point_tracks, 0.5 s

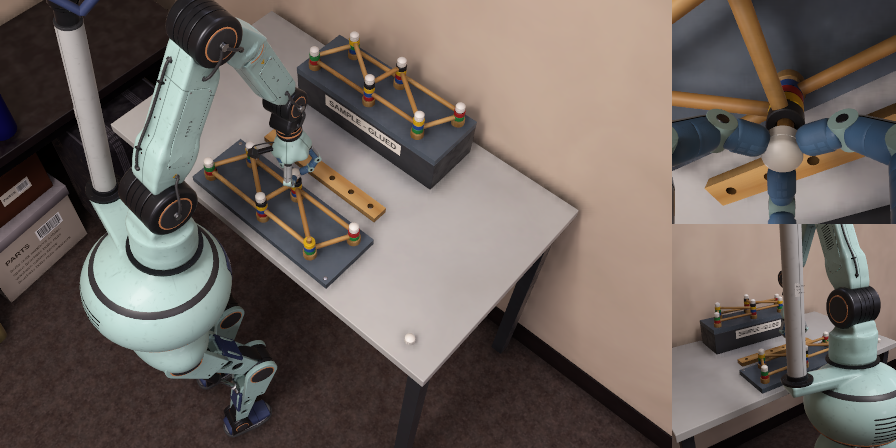R -97 -118 1834, 5 58 81, 21 -80 56, 18, tips 0 -18 131, 15 8 132, -15 7 131. Base. Camera 1576, -1 -55 -83
0: (289.9, 140.7, 1.737)
1: (292.8, 180.2, 1.824)
2: (296.6, 168.1, 1.845)
3: (0.000, -0.018, 0.131)
4: (0.015, 0.008, 0.132)
5: (-0.015, 0.007, 0.131)
base: (0.000, 0.000, 0.000)

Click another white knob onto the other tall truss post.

0: (289.9, 143.4, 1.746)
1: (293.7, 179.9, 1.838)
2: (296.1, 172.5, 1.851)
3: (0.000, -0.003, 0.121)
4: (-0.008, -0.006, 0.109)
5: (0.009, -0.004, 0.111)
